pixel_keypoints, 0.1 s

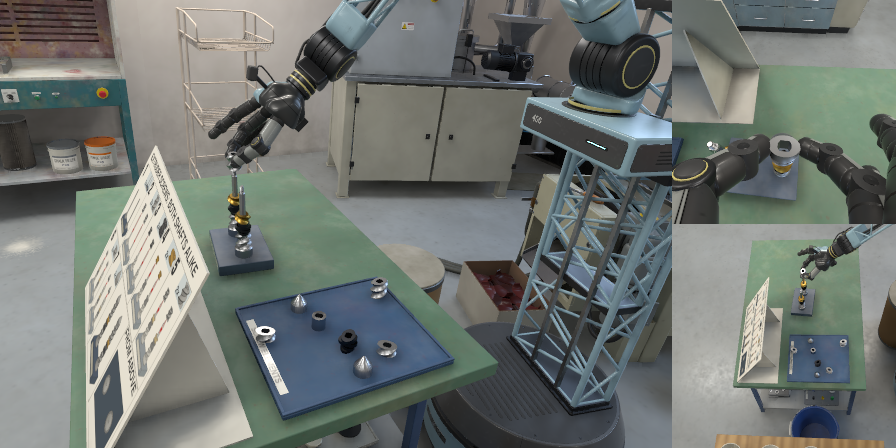R -202 -143 952, -69 72 4, -41 -44 80, 24, tips 0 -25 175, 30 94 176, 0 23 177, -30 95 176. Camera 532, 6 -89 -46

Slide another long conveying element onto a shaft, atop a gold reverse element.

R441335503402403510399395497t500517493i500501500m500474490r500501500
